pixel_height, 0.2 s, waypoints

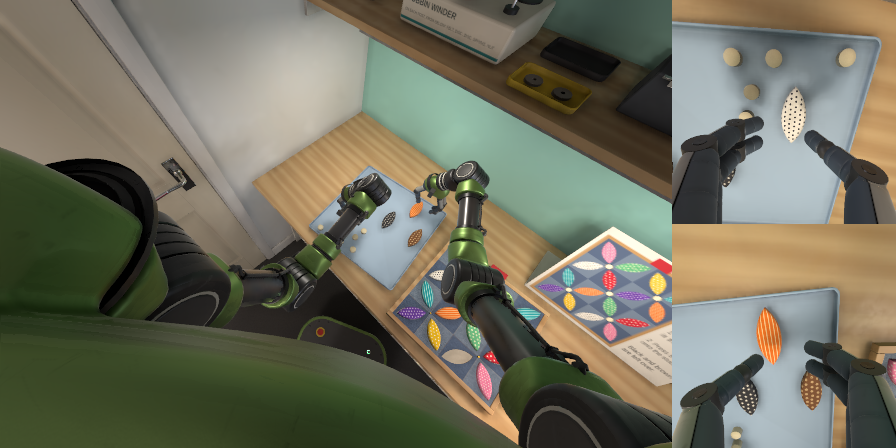R 346 800 498, 0 100 0, 76 0 -65, 44, tips 0 -31 146, 12 30 147, -12 31 147. L 58 799 452, 0 100 0, -75 1 66, 44, tips 0 31 146, 12 -30 147, -12 -30 146. Base. Camera 881, 0 89 46, 100 0 0

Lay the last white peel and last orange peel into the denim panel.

R425204083500500500501t500500500i500499500m500501500 L351214083500500500501t500500500i500500500m500501500 B512512508
